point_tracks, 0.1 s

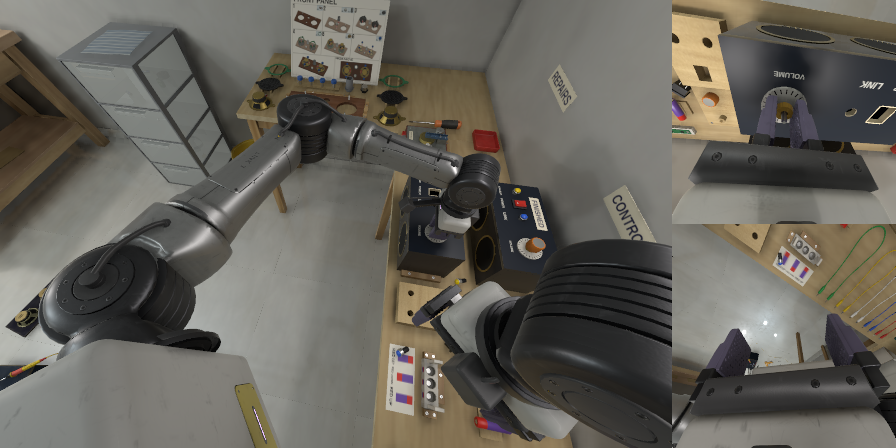R 138 144 267, 0 51 86, 54 73 -43, 94. L 245 13 579, 0 51 86, 24 -84 49, 20. Base. Camera 653, 0 -51 -86
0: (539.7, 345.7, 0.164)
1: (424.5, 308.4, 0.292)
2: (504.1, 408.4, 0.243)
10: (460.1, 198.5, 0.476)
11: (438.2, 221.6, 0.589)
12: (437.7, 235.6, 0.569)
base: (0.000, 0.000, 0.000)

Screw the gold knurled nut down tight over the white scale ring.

0: (539.9, 346.1, 0.164)
1: (424.6, 308.7, 0.292)
2: (504.2, 408.7, 0.243)
10: (460.1, 198.5, 0.476)
11: (438.3, 219.0, 0.593)
12: (437.5, 238.4, 0.566)
